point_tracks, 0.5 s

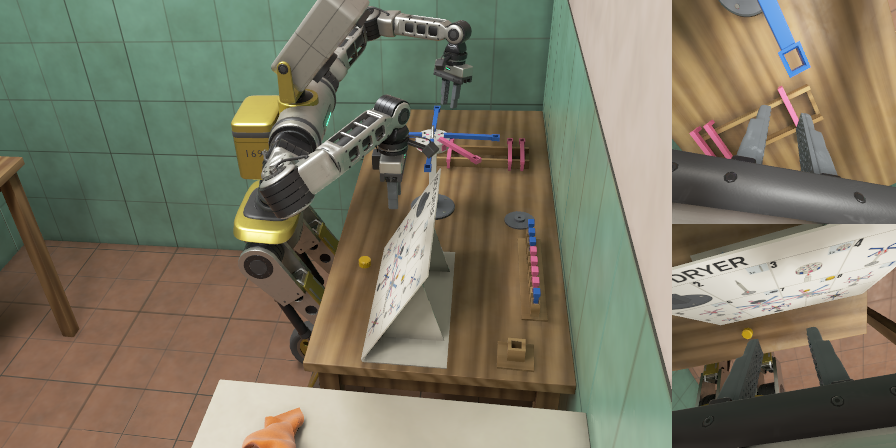R 131 -61 1543, 8 81 58, -18 58 -79, 46. L 340 -367 2080, -4 87 50, -63 -41 66, 28. Base. Camera 1165, -8 -81 -58
0: (392.2, 148.6, 1.473)
1: (395.4, 187.5, 1.569)
2: (392.1, 203.9, 1.516)
10: (453.3, 61.9, 2.021)
11: (442.3, 98.8, 2.096)
12: (454.1, 103.4, 2.065)
base: (0.000, 0.000, 0.000)

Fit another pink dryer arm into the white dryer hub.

0: (392.2, 148.4, 1.473)
1: (395.4, 187.4, 1.568)
2: (392.1, 203.8, 1.516)
10: (449.7, 100.4, 2.102)
11: (440.6, 136.5, 2.168)
12: (455.9, 137.7, 2.154)
